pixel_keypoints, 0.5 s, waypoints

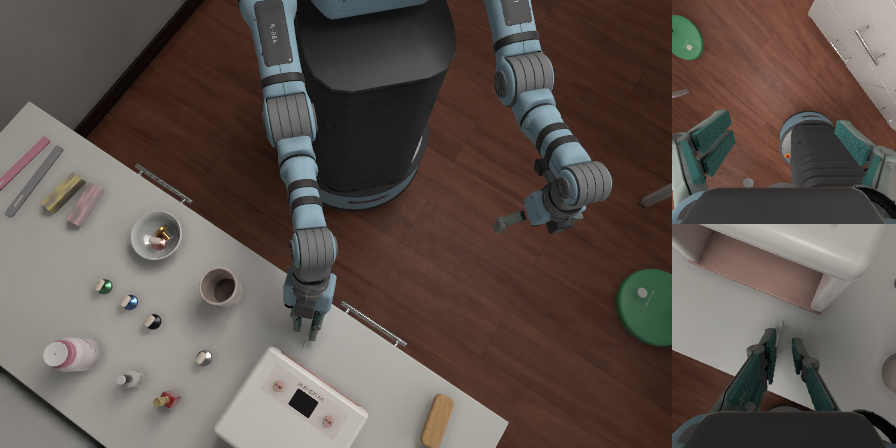R -57 191 960, -9 66 75, -98 -19 5, 20. L 382 -3 1005, 0 26 97, -98 19 -6, 120. Camera 1007, 0 -26 -97

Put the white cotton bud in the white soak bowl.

R480573509487631508464624508 L715470500
